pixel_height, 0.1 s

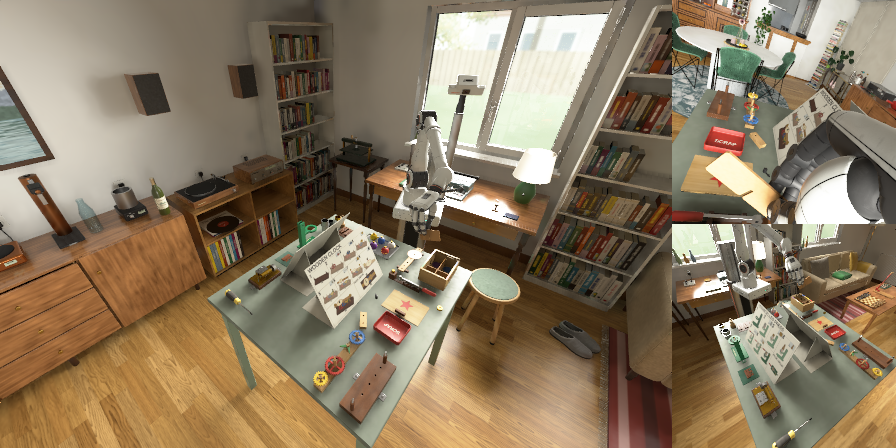R 417 790 1112, -2 94 -34, -86 -19 -48, 0, tips 21 57 176, 34 75 177, 9 76 177, -14 60 80, -31 59 72. Base. Camera 1064, -1 56 83, 100 1 0

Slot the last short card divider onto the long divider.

R430235238515492498500t502522492i498491497m499489495r500500500l501500500 B500500500
